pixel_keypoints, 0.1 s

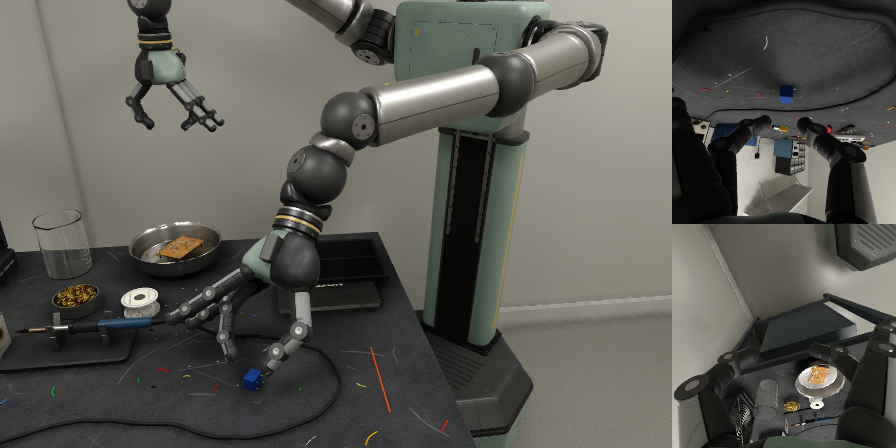R -334 -193 996, 0 90 43, 99 6 -11, 55, tips 0 -37 134, 23 99 132, 0 36 136, -23 100 132. L -98 149 579, -32 91 -26, 91 21 -35, 30, tips 0 25 145, 23 -103 129, 0 -23 146, -23 -101 131. Camera 433, 0 -90 -43

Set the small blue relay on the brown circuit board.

R323260500312353501351354500t500500500i500504497m500500500r500504496 L450548500435702498396681501t500500500i500500501m500500500r500498498
